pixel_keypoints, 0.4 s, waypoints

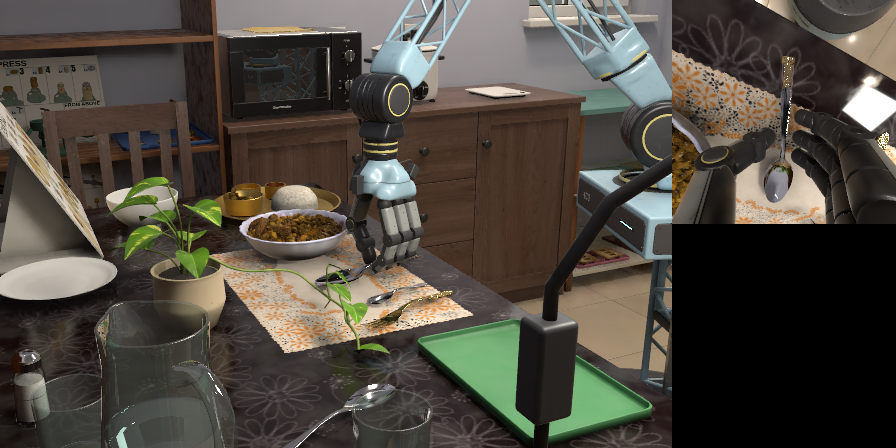R 78 54 1402, 0 96 27, 70 19 -68, 21, tips 0 -23 176, 30 22 178, 0 21 178, -30 22 178. Base. Camera 500, -1 -95 -30

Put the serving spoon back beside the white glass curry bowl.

R543454502535548501550554503t500500499i500500500m500501499r500500500 B500500500
